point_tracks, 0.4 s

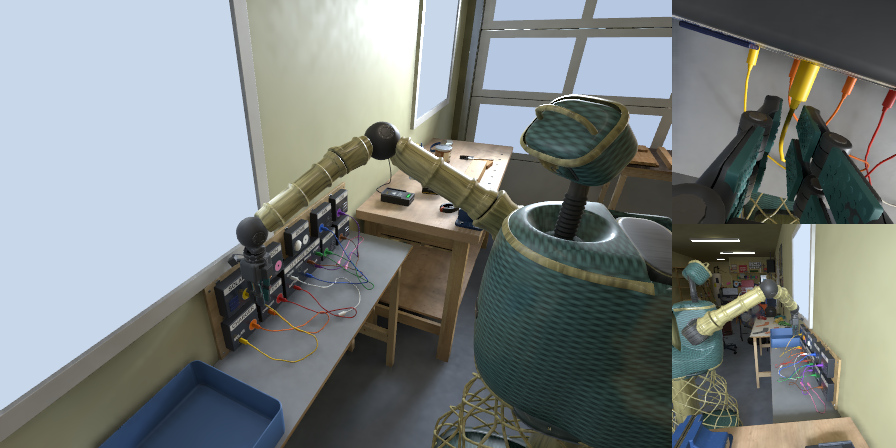R -234 223 1134, -1 87 50, 47 -43 77, 16. Base. Camera 942, -2 -88 -48
0: (255.2, 264.0, 1.074)
1: (255.2, 299.2, 1.120)
2: (262.5, 292.4, 1.148)
base: (0.000, 0.000, 0.000)

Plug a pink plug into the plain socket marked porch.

0: (258.6, 260.5, 1.069)
1: (258.5, 296.1, 1.115)
2: (265.7, 289.2, 1.143)
